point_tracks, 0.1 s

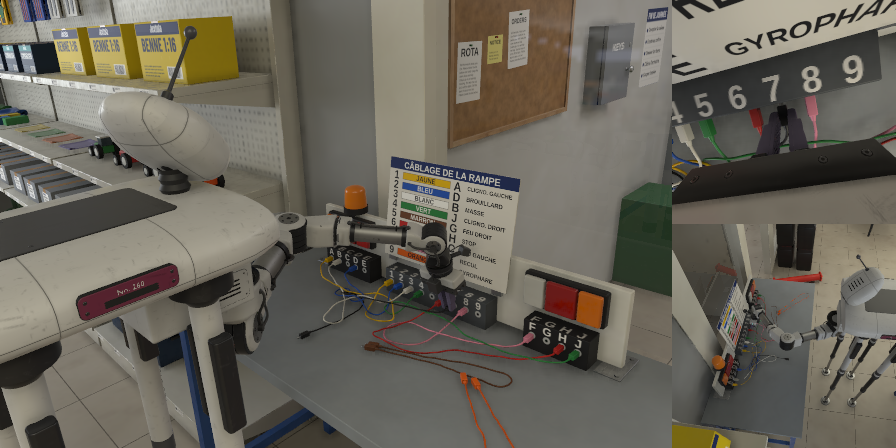R 304 217 1507, 27 81 52, 67 23 -70, 12. Base. Camera 800, -6 -94 -35
0: (439.8, 269.5, 1.445)
1: (442.7, 301.6, 1.518)
2: (452.4, 305.5, 1.496)
base: (0.000, 0.000, 0.000)

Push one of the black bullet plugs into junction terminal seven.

0: (440.8, 269.5, 1.447)
1: (445.6, 302.1, 1.517)
2: (451.6, 304.5, 1.503)
